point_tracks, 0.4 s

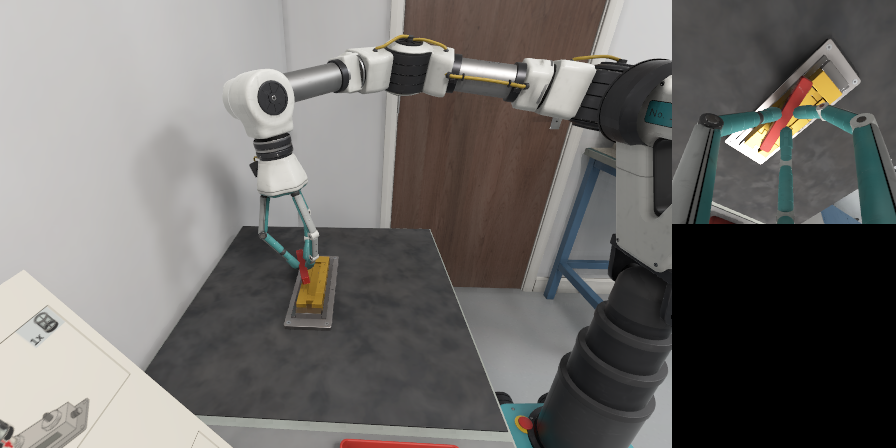R -65 69 625, 16 88 44, 97 -23 11, 17, tips 0 -10 201, 14 11 200, -14 11 200. Base. Camera 408, -2 -89 -46
0: (286.2, 201.3, 0.572)
1: (290.6, 262.0, 0.623)
2: (309.8, 257.2, 0.627)
3: (0.000, -0.010, 0.201)
4: (0.014, 0.011, 0.200)
5: (-0.014, 0.011, 0.200)
base: (0.000, 0.000, 0.000)

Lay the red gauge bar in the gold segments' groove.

0: (296.3, 206.8, 0.574)
1: (301.0, 267.2, 0.624)
2: (321.9, 264.2, 0.619)
3: (0.000, 0.018, 0.190)
4: (0.013, -0.010, 0.196)
5: (-0.013, -0.010, 0.196)
